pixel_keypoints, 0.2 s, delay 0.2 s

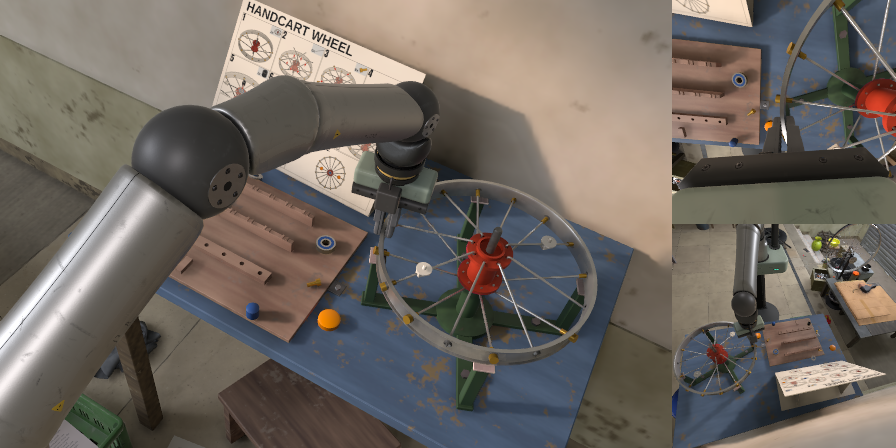R 75 4 1022, -9 66 74, 94 29 -15, 7. Camera 916, 9 -66 -75

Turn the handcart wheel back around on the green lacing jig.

R560418500541500500554506500
